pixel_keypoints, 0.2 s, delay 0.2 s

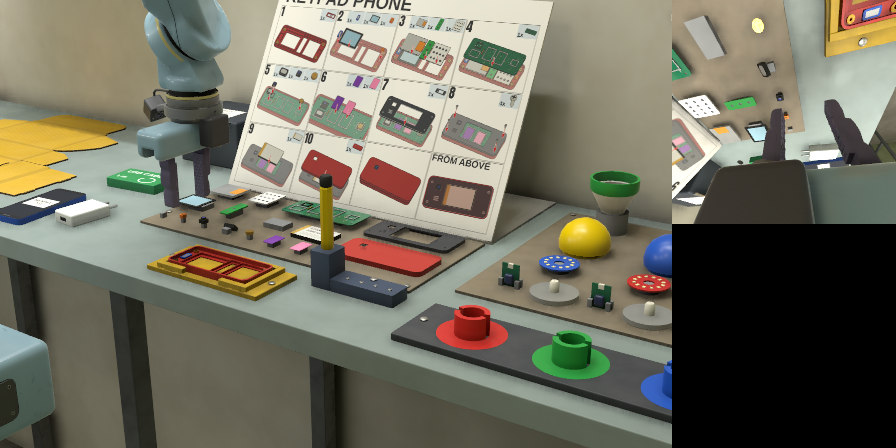R -170 -46 1220, 2 94 34, -60 28 -75, 41. Base. Camera 421, -2 -94 -34

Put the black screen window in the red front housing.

R362285569384410567350428567 B500500500
